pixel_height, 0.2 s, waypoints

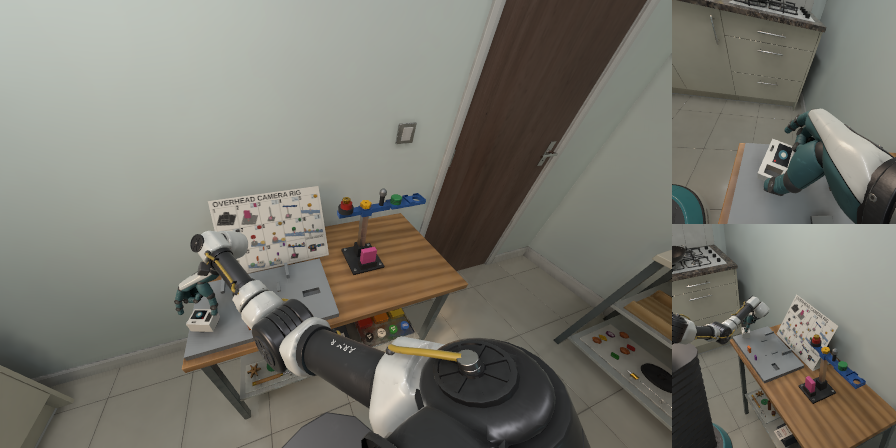R -385 597 358, 0 91 -42, -100 0 1, 55, tips 15 -1 124, 15 94 125, 7 43 74, -10 40 66, -21 39 59. Base. Head -41 36. Camera 710, 1 61 79, 100 -2 0

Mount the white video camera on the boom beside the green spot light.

R199313095501500500501t500500500i500500500m500500499r500500500l500500499 B500500500 E500500
